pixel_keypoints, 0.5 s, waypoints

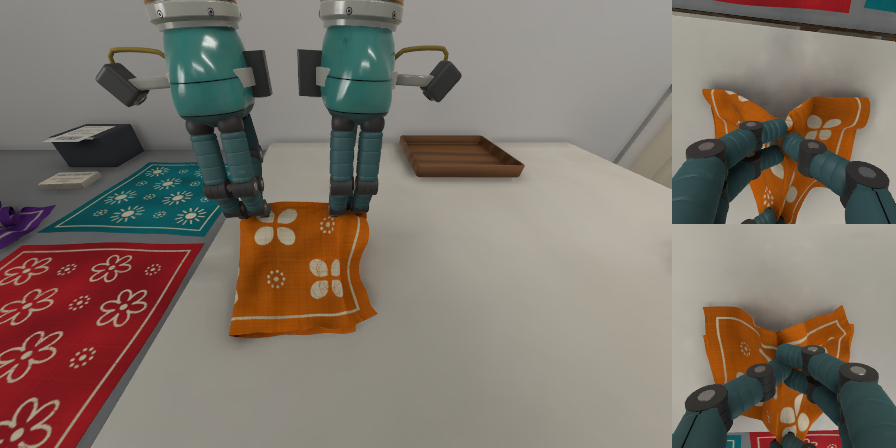R 10 -25 262, -5 81 58, 8 58 -81, 0, tips 0 -3 143, 12 2 144, -12 7 145. L -90 -23 261, 5 81 59, -6 -59 81, 0, tips 0 7 143, 12 -6 145, -12 -7 145. Base. Head 0 38. Camera 1036, 0 -79 -61

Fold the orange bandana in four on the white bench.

R523177362509413403512425396t500508496i500496498m500491496 L363177375t500492496i500507497m500507497 B500500500
